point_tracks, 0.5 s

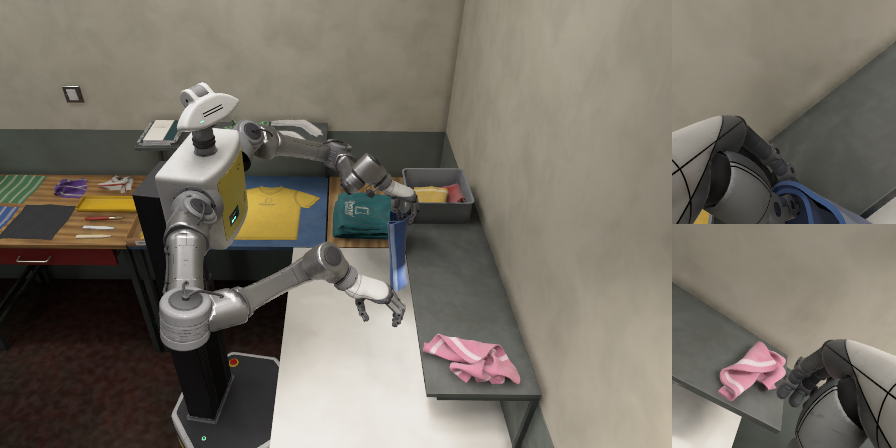R 114 236 1325, 17 80 57, 97 -5 -23, 59, tips 12 13 134, 24 88 136, 6 89 135, -11 89 131. L 237 -15 1747, 14 80 59, -99 6 14, 1, tips 18 -45 133, 27 -61 136, 5 -62 136, -11 -54 132. Base. Camera 1485, 0 -80 -61
0: (373.2, 280.1, 1.257)
1: (364.3, 314.7, 1.334)
2: (394.7, 314.4, 1.316)
3: (0.012, 0.013, 0.134)
4: (0.024, 0.088, 0.136)
5: (0.006, 0.089, 0.135)
6: (-0.011, 0.089, 0.131)
10: (402.5, 189.0, 1.677)
11: (401.6, 218.7, 1.749)
12: (407.8, 218.3, 1.746)
13: (0.018, -0.045, 0.133)
14: (0.027, -0.061, 0.136)
15: (0.005, -0.062, 0.136)
16: (-0.011, -0.054, 0.132)
base: (0.000, 0.000, 0.000)

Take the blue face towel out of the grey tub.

0: (373.2, 280.2, 1.257)
1: (364.3, 314.8, 1.334)
2: (394.7, 314.4, 1.316)
10: (413.4, 192.5, 1.683)
11: (409.8, 221.9, 1.756)
12: (415.7, 221.8, 1.754)
13: (0.021, -0.072, 0.120)
14: (0.022, -0.042, 0.128)
15: (0.006, -0.050, 0.130)
